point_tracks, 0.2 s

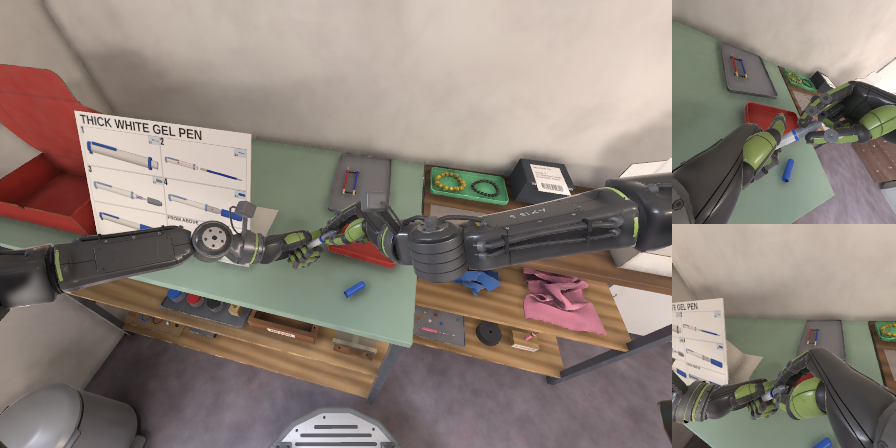R -9 23 529, -73 38 57, 14 -73 67, 3, tips 15 39 125, 24 57 126, 6 55 125, -10 40 60, -21 40 54. L -19 89 567, 79 61 0, -38 50 -78, 0, tips 54 -100 78, 23 -46 56, 5 -44 54, -12 -42 48, -29 -44 50. Base. Head 0 49. Camera 568, 0 -66 -76
0: (382.8, 209.2, 0.461)
1: (329.4, 239.7, 0.522)
2: (331.3, 230.5, 0.537)
3: (0.015, 0.039, 0.125)
4: (0.024, 0.057, 0.126)
5: (0.006, 0.055, 0.125)
6: (-0.010, 0.040, 0.060)
7: (-0.021, 0.040, 0.054)
10: (278.7, 230.8, 0.567)
11: (323.8, 269.8, 0.560)
12: (327.8, 263.7, 0.575)
13: (0.054, -0.100, 0.078)
14: (0.023, -0.046, 0.056)
15: (0.005, -0.044, 0.054)
16: (-0.012, -0.042, 0.048)
17: (-0.029, -0.044, 0.050)
base: (0.000, 0.000, 0.000)
head: (-0.001, 0.854)

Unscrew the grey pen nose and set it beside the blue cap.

0: (383.8, 209.8, 0.461)
1: (331.8, 240.0, 0.526)
2: (329.9, 230.0, 0.533)
3: (0.016, 0.053, 0.120)
4: (0.022, 0.048, 0.123)
5: (0.006, 0.050, 0.122)
6: (-0.010, 0.041, 0.057)
7: (-0.021, 0.040, 0.053)
10: (278.9, 231.0, 0.567)
11: (323.8, 270.1, 0.560)
12: (327.8, 264.0, 0.575)
14: (0.023, -0.047, 0.055)
15: (0.005, -0.045, 0.055)
16: (-0.012, -0.043, 0.049)
17: (-0.029, -0.044, 0.051)
head: (-0.002, 0.853)
